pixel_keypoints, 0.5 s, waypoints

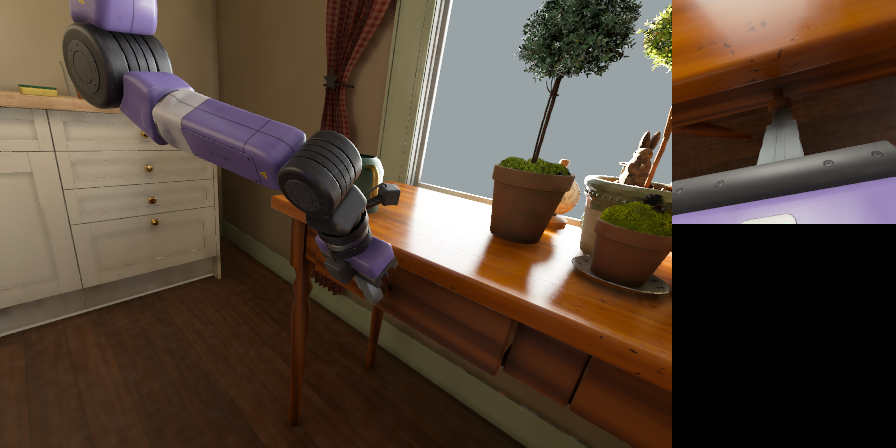R 64 120 526, 31 67 67, 69 32 -65, 0. Camera 321, 9 -94 -33

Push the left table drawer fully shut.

R530532541543590535551599536
